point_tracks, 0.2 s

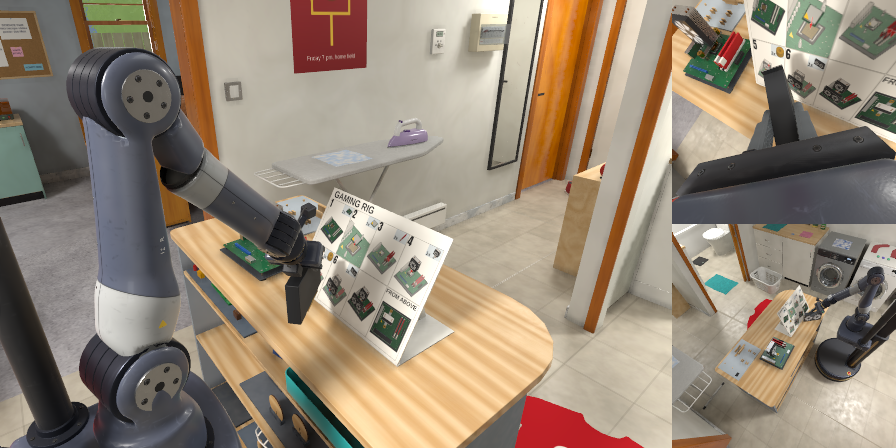R -67 93 950, 17 34 93, 98 8 -20, 30. Base. Camera 666, -2 -91 -42
0: (291.3, 249.0, 0.839)
1: (294.7, 263.0, 0.955)
2: (315.9, 265.1, 0.945)
base: (0.000, 0.000, 0.000)

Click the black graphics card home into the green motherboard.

0: (283.8, 239.7, 0.880)
1: (289.5, 254.7, 0.994)
2: (298.0, 255.0, 0.992)
